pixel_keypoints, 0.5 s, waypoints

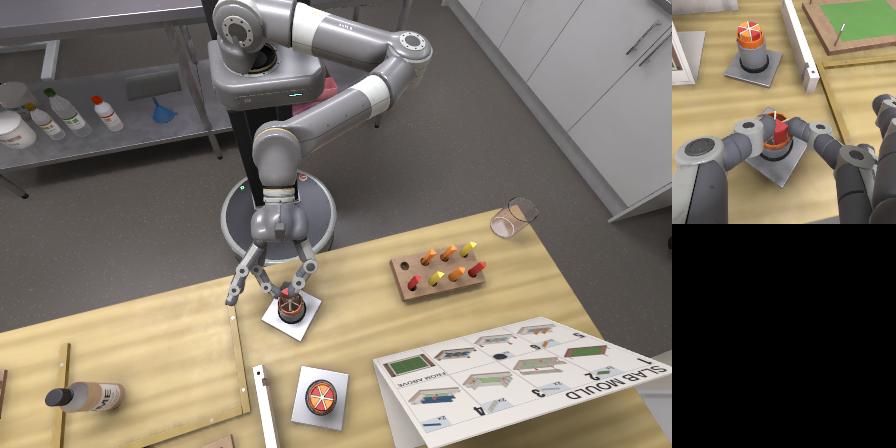R -108 131 651, 1 98 18, -99 3 -11, 11, tips 0 -20 175, 30 97 176, 0 14 177, -30 95 176. Camera 770, 7 -47 -88

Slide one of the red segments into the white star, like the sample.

R445512519452595517442596519t500506498i500500500m500491496r500501499
